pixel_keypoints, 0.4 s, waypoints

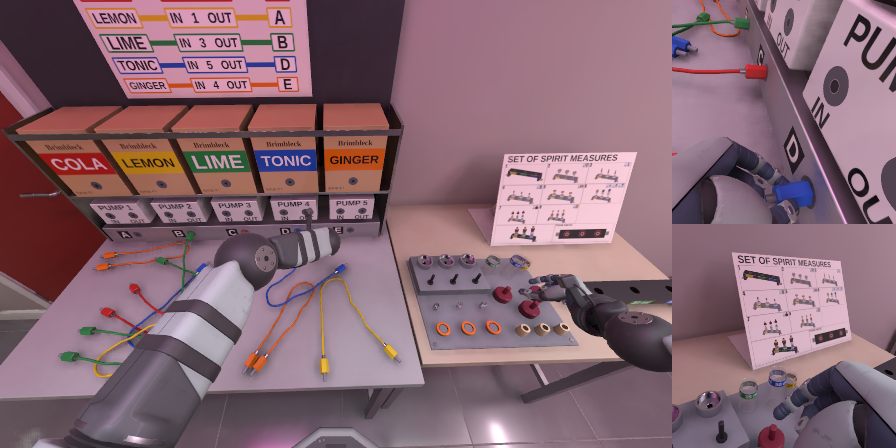R 411 132 520, -37 18 91, 82 -40 41, 16, tips 12 19 104, 13 60 106, 5 37 62, -8 34 56. L -118 32 822, 16 -24 96, 93 -30 -23, 0, tips 10 -41 99, 11 -65 105, 6 -38 52, -9 -36 47. Base. Head 0 45. Camera 649, 0 -71 -71

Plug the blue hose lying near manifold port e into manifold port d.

R768597505687596506695585501t500500500i500500500m500500501r500500500 L451528506467509504461511504t508475481i511551473m500500500r500500500 B500500500
